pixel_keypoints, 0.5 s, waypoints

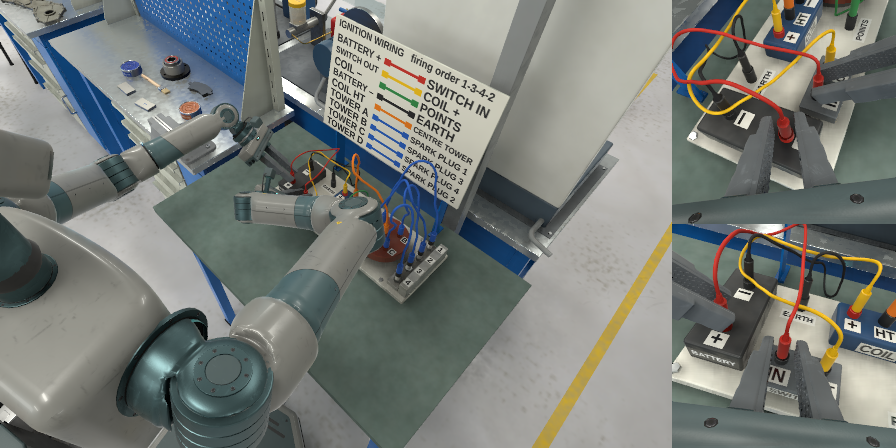R -98 -88 1244, 47 -18 87, 82 45 -35, 24. L -140 -155 1274, 68 57 45, -26 77 -59, 23. Base. Camera 1005, 1 -61 -80

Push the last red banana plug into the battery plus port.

R423468388444454400456464399 L398351438428399441433384443 B500500500
